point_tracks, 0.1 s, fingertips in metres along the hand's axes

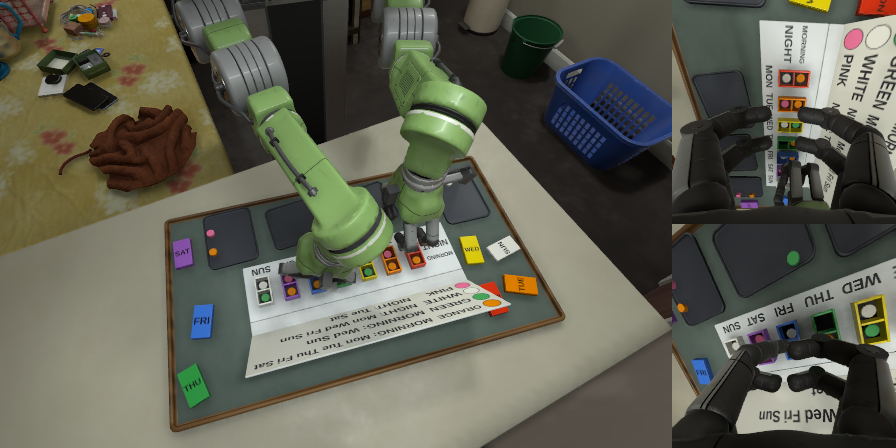R -40 81 643, -24 31 92, 97 15 20, 0, tips 0 0 147, 18 11 108, -18 11 109, -18 -11 109. L 119 5 618, -1 48 88, 27 84 -46, 25, tips 18 21 130, 18 -20 131, -18 -20 131, -18 20 130. Base. Camera 666, 0 -49 -87
0: (327.4, 252.0, 0.533)
1: (307.9, 266.7, 0.642)
2: (318.6, 268.1, 0.645)
3 thumb: (0.000, 0.000, 0.147)
4 index: (0.018, 0.011, 0.108)
5 middle: (-0.018, 0.011, 0.109)
6 ring: (-0.018, -0.011, 0.109)
10: (416.7, 187.0, 0.513)
11: (407.1, 237.0, 0.607)
12: (397.9, 215.4, 0.628)
13 thumb: (0.018, 0.021, 0.130)
14 index: (0.018, -0.020, 0.131)
15 middle: (-0.018, -0.020, 0.131)
16 ring: (-0.018, 0.020, 0.130)
base: (0.000, 0.000, 0.000)

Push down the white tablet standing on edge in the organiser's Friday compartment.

0: (332.4, 256.5, 0.549)
1: (310.5, 267.4, 0.657)
2: (320.8, 269.0, 0.662)
6 ring: (-0.018, -0.011, 0.108)
10: (416.6, 186.9, 0.513)
11: (407.0, 236.9, 0.608)
12: (397.8, 215.1, 0.628)
14 index: (0.018, -0.021, 0.131)
15 middle: (-0.018, -0.021, 0.131)
